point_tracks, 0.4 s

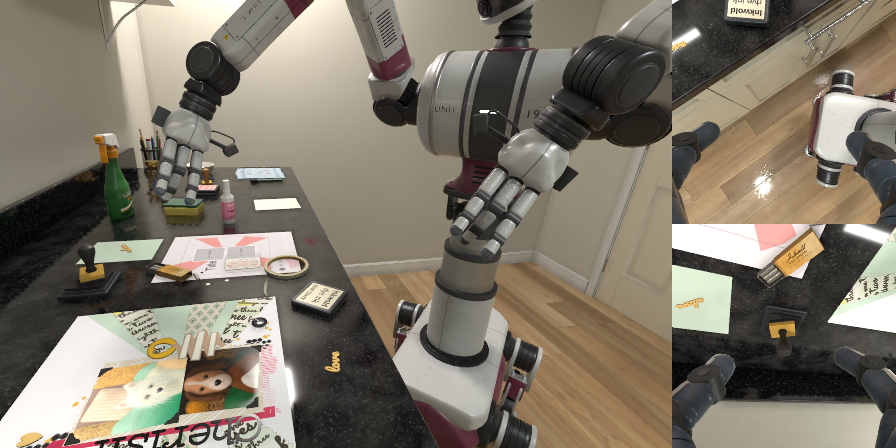R -317 -66 622, -42 91 4, 56 29 -78, 76, tips 0 -47 145, 23 103 129, 0 46 146, -23 103 129. L 209 -4 511, -47 73 50, 43 -31 85, 96, tips 0 58 145, 23 -100 131, 0 -57 146, -23 -100 131. Camera 341, 4 -93 -36
0: (188.0, 126.5, 0.616)
1: (157.8, 181.6, 0.659)
2: (166.2, 192.7, 0.584)
3: (0.000, -0.047, 0.145)
4: (0.023, 0.103, 0.129)
5: (0.000, 0.046, 0.146)
6: (-0.023, 0.103, 0.129)
10: (534.7, 154.5, 0.451)
11: (476.6, 209.9, 0.560)
12: (470.0, 233.3, 0.462)
13: (0.000, 0.058, 0.145)
14: (0.023, -0.100, 0.131)
15: (0.000, -0.057, 0.146)
16: (-0.023, -0.100, 0.131)

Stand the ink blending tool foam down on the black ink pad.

0: (194.3, 122.1, 0.620)
1: (164.5, 177.3, 0.664)
2: (173.7, 187.9, 0.589)
3: (0.000, -0.048, 0.145)
5: (0.000, 0.047, 0.147)
10: (534.5, 154.6, 0.451)
11: (476.4, 210.0, 0.560)
12: (469.9, 233.4, 0.461)
14: (0.023, -0.103, 0.129)
15: (0.000, -0.056, 0.147)
16: (-0.023, -0.102, 0.129)
